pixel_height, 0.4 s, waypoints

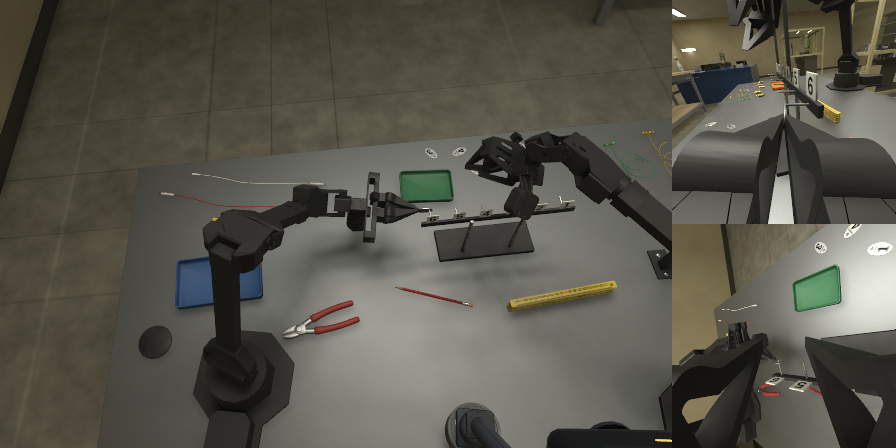R 224 858 585, -59 74 32, 78 63 -4, 38. L 102 947 550, 99 8 -9, -10 16 -98, 0. Camera 1094, -6 87 48, 100 7 0

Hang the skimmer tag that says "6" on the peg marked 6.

R475170237500500500500 L413213146501504501499
